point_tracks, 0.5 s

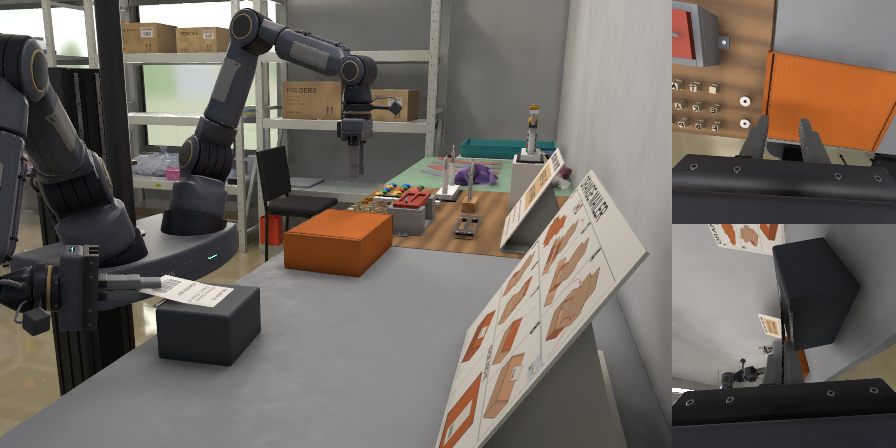R -268 91 833, 92 2 40, -14 95 27, 0. L 48 -122 1322, 0 97 24, -28 23 -93, 36. Base. Camera 1195, 1 -97 -24
0: (59.8, 287.1, 0.785)
1: (151.5, 279.0, 0.830)
2: (150.8, 291.8, 0.836)
10: (356.6, 117.3, 1.294)
11: (352.9, 171.7, 1.296)
12: (358.9, 168.4, 1.348)
base: (0.000, 0.000, 0.000)

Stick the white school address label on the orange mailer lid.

0: (36.8, 251.9, 0.781)
1: (130.3, 245.8, 0.825)
2: (129.6, 258.8, 0.831)
10: (356.1, 116.9, 1.295)
11: (352.5, 171.3, 1.297)
12: (358.5, 168.0, 1.349)
base: (0.000, 0.000, -0.001)
